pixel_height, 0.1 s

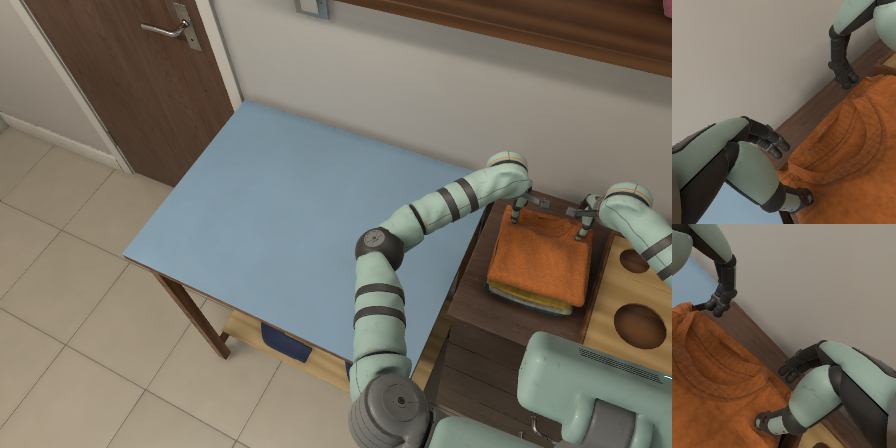R 429 1033 642, -18 98 -8, 33 14 93, 49, tips 13 8 104, 17 70 106, 3 70 105. L 309 1033 691, 5 98 -21, -46 -16 -87, 49, tips 13 -8 104, 18 -70 105, 3 -70 105. Base. Camera 1125, -8 83 55, 100 10 0

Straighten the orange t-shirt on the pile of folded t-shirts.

R579224092497500500499t500500500i500500500m500500500 L518208092497500502499t500500500i500500500m500501500 B500500500
